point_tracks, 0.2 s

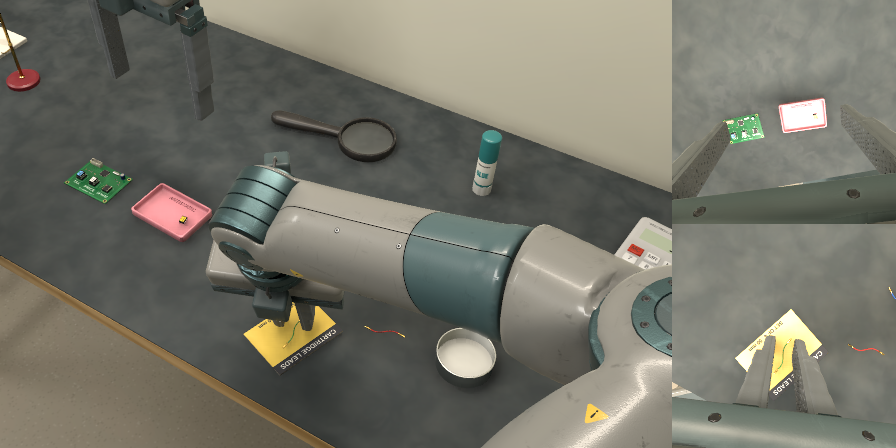R -47 103 863, 5 42 91, 98 13 -11, 20. L -211 -166 917, 0 67 74, 82 43 -38, 128. Camera 734, 0 -67 -74
0: (281.0, 277.0, 0.754)
1: (275.4, 311.9, 0.865)
2: (310.4, 317.1, 0.861)
10: (140.3, -5.2, 0.828)
11: (205.3, 107.2, 0.889)
12: (114.9, 63.1, 0.945)

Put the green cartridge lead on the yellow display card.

0: (276.7, 256.8, 0.716)
1: (267.5, 295.7, 0.828)
2: (312.0, 302.2, 0.822)
10: (140.1, -5.2, 0.828)
11: (205.1, 107.2, 0.888)
12: (114.7, 63.0, 0.945)
